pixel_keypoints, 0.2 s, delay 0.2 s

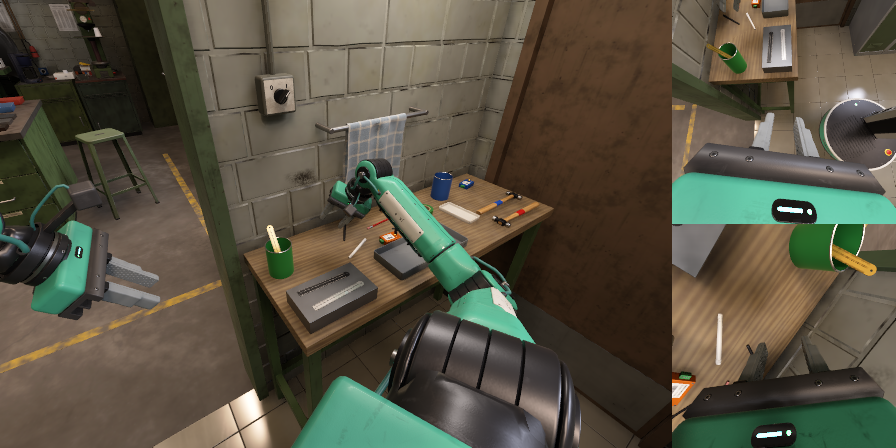R -9 -13 903, -49 54 69, -86 -44 -27, 50. L -275 96 451, 46 45 76, 42 65 -64, 30. Base. Head -59 33. Camera 601, 0 -84 -55

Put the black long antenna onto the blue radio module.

R506466567514501571491499590 L240541523328607522322574520 B500500500
